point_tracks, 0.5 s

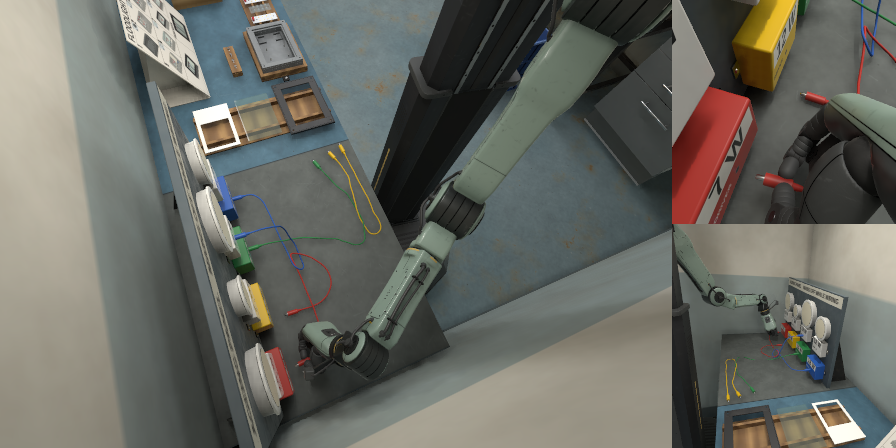R -76 346 839, -32 77 56, -34 -64 69, 0, tips 22 42 129, 25 66 131, 8 54 75, -13 52 68. Base. Camera 946, 7 -37 -92
0: (318.8, 332.7, 0.772)
1: (306.0, 364.1, 0.832)
2: (303.8, 356.7, 0.846)
3: (0.022, 0.042, 0.129)
4: (0.025, 0.066, 0.131)
5: (0.008, 0.054, 0.075)
6: (-0.013, 0.052, 0.068)
base: (0.000, 0.000, 0.000)

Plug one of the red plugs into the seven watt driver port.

0: (315.3, 335.0, 0.772)
1: (302.6, 366.1, 0.832)
2: (300.5, 358.7, 0.846)
3: (0.023, 0.054, 0.123)
4: (0.027, 0.054, 0.124)
6: (-0.013, 0.052, 0.067)
